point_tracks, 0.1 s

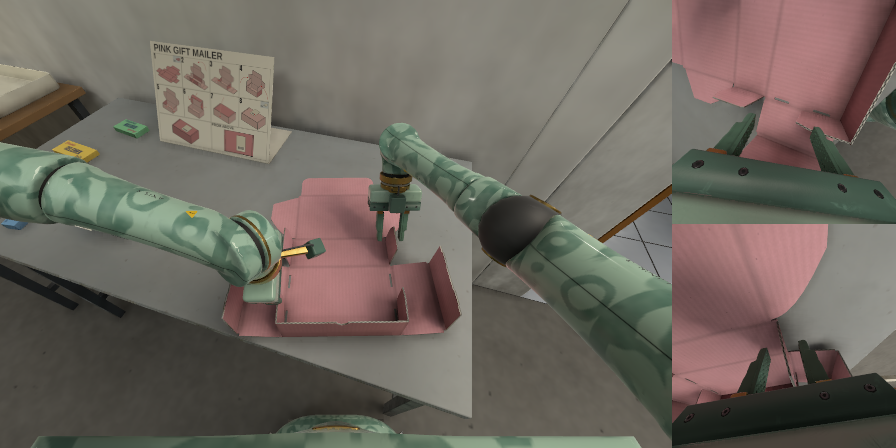R 130 27 651, 0 89 45, 100 -1 1, 40. L -114 102 523, -1 35 94, 2 94 -35, 77. Base. Head 0 52. Camera 1356, 0 -62 -79
0: (393.8, 186.4, 0.597)
1: (376.6, 234.2, 0.650)
2: (401.7, 233.9, 0.651)
10: (260.2, 262.4, 0.411)
11: (274.2, 301.9, 0.506)
12: (277.3, 251.5, 0.540)
base: (0.000, 0.000, 0.000)
head: (0.000, 0.907)

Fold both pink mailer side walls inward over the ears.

0: (393.7, 186.4, 0.597)
1: (384.9, 234.1, 0.651)
2: (393.3, 234.0, 0.651)
10: (260.4, 267.0, 0.414)
11: (274.2, 306.1, 0.509)
12: (277.3, 254.1, 0.544)
